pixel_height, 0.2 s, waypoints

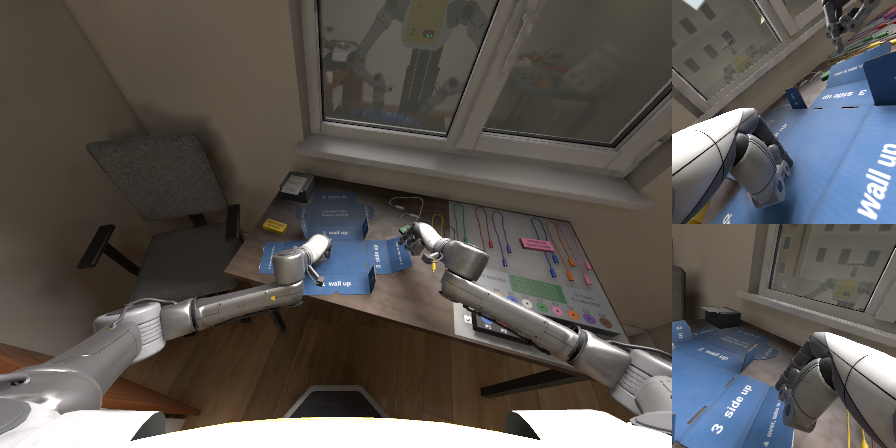R 222 624 462, -41 87 27, -1 -29 96, 0, tips 22 48 87, 18 53 135, 7 47 81, -11 43 72. L -32 690 456, 14 95 27, -45 31 -84, 0, tips 23 -48 87, 19 -52 134, 7 -47 81, -11 -44 71. Base. Head 0 49. Camera 706, 0 75 66, 100 0 0

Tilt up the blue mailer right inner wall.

R409243076500500500500t500500500i500499500m500500500r500500500 L326256009499500501500t500500500i499496502m500500501r500500500 B500500500 E500500
